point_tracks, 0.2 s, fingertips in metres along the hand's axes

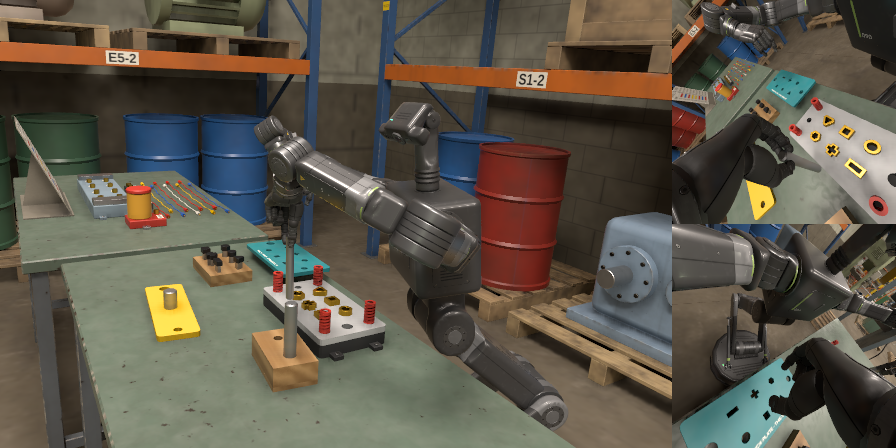R -112 -74 1659, -5 96 27, 85 19 -50, 27, tips 15 17 124, 16 76 126, 6 43 74, -10 40 66, -21 39 60. L -101 35 1220, -5 96 26, 20 27 -94, 9, tips 15 -34 124, 23 -58 125, 5 -58 125, -10 -42 56, -22 -42 51. Base. Camera 589, 5 -96 -27
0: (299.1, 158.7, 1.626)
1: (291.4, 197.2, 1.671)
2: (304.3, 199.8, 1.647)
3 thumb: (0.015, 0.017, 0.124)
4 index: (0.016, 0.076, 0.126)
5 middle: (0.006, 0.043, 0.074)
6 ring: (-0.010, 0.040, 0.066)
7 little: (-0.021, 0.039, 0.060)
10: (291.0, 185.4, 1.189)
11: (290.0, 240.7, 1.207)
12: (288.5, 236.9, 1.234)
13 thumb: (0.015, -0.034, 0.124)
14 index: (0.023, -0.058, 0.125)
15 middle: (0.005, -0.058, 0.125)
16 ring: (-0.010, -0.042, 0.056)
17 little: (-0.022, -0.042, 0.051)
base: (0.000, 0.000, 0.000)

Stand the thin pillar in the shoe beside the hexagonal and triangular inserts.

0: (299.1, 158.7, 1.626)
1: (291.4, 197.1, 1.671)
2: (304.3, 199.7, 1.647)
5 middle: (0.006, 0.044, 0.074)
7 little: (-0.021, 0.039, 0.059)
10: (294.5, 180.1, 1.246)
11: (293.7, 232.4, 1.268)
12: (292.4, 229.9, 1.287)
13 thumb: (0.017, -0.053, 0.117)
14 index: (0.021, -0.047, 0.121)
15 middle: (0.005, -0.048, 0.121)
17 little: (-0.021, -0.041, 0.051)
